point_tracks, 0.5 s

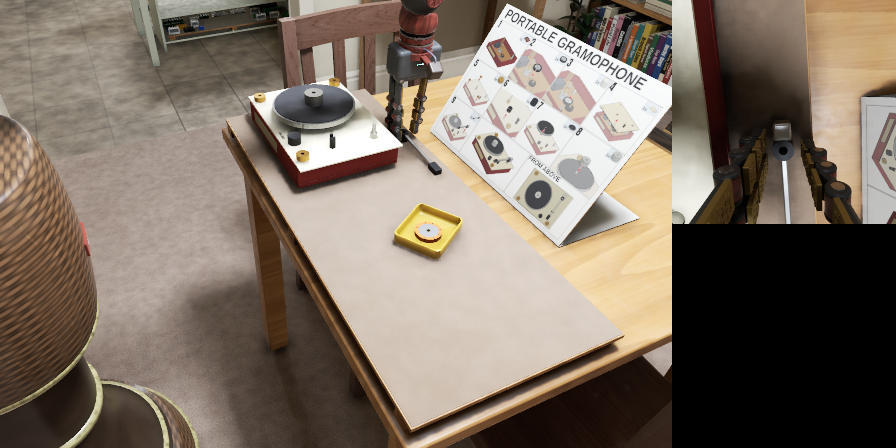R 143 -204 1146, -3 73 69, 92 -25 30, 34. Base. Camera 658, 0 -76 -65
0: (410.7, 71.7, 1.063)
1: (392.2, 127.2, 1.138)
2: (415.2, 122.1, 1.154)
base: (0.000, 0.000, 0.000)

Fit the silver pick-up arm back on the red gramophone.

0: (410.0, 77.2, 1.071)
1: (391.8, 131.9, 1.146)
2: (414.5, 126.7, 1.162)
